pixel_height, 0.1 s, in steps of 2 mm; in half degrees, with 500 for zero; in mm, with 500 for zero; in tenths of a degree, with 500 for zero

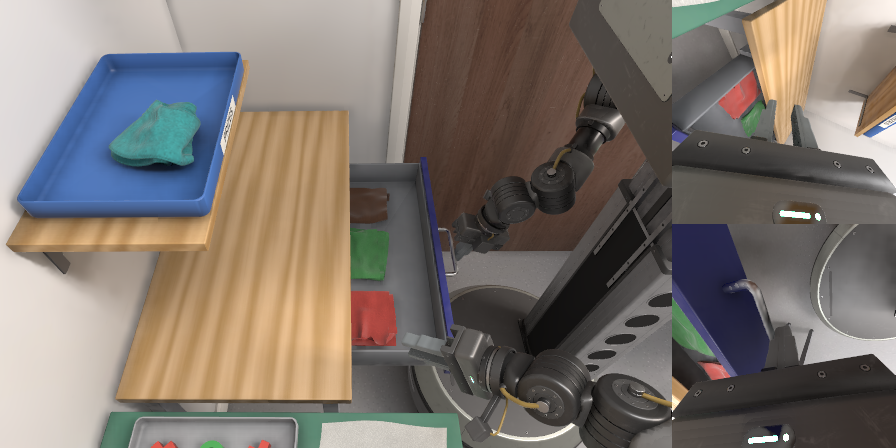R 265 875 583, -35 94 0, 94 35 -2, 0. L 108 680 279, -76 47 46, -40 -88 24, 22. Base. Camera 1557, -2 79 61, 100 2 0

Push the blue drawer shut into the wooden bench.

R443253341501501504500 L413345439
